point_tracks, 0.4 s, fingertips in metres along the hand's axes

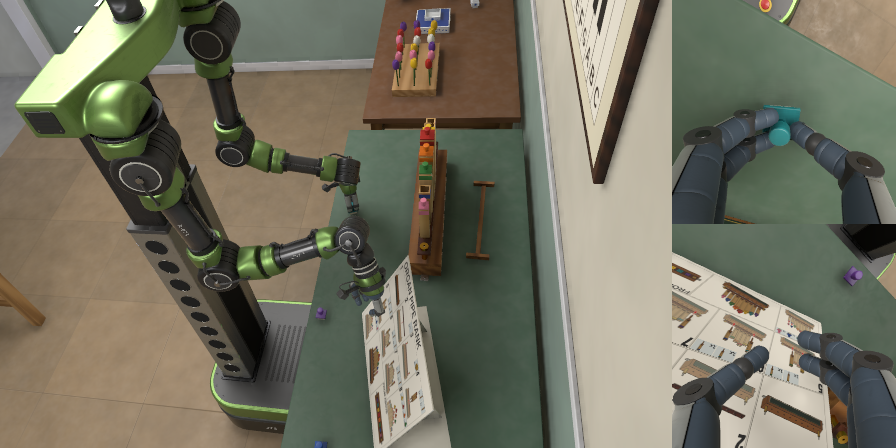R 81 208 1466, 1 61 79, -56 -65 51, 26, tips 0 -22 146, 12 20 147, -12 20 147. L 53 -67 1945, 14 64 76, -20 -73 65, 9, tips 0 13 144, 12 -13 145, -12 -13 146. Base. Camera 1481, -14 -64 -76
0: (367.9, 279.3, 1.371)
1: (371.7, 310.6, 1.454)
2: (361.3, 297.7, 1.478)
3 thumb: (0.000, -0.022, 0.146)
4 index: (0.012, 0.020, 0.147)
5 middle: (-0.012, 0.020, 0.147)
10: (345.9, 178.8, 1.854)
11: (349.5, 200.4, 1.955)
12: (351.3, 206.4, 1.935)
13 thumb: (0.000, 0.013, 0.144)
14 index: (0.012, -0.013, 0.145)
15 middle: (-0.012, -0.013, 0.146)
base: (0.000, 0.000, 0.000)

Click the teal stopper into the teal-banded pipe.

0: (349.4, 328.9, 1.351)
1: (353.5, 358.8, 1.433)
2: (347.2, 343.1, 1.460)
10: (349.0, 168.4, 1.843)
11: (355.9, 192.6, 1.935)
12: (359.1, 195.6, 1.922)
13 thumb: (0.000, 0.005, 0.141)
14 index: (0.012, -0.009, 0.143)
15 middle: (-0.012, -0.007, 0.144)
